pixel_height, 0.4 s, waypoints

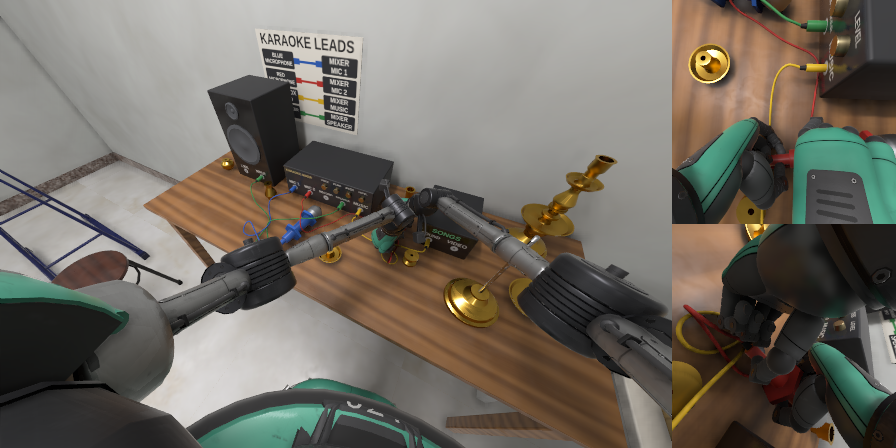R 200 575 509, 28 91 30, -90 14 41, 13, tips 14 26 107, 18 65 109, 6 45 63, -10 43 56, -22 42 50. L 181 574 449, 63 71 30, 75 -66 -4, 0, tips 10 -36 105, 18 -57 108, 7 -45 63, -10 -43 56, -22 -42 51. Base. Head 14 45. Camera 595, -1 74 67, 100 1 0

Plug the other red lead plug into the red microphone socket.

R395225019501499500487t504515493i503481489m500500500r500500500l501499501 L394235023500501500501t510480487i504521485m500500501r500500500l500500500 B500500500 E500499
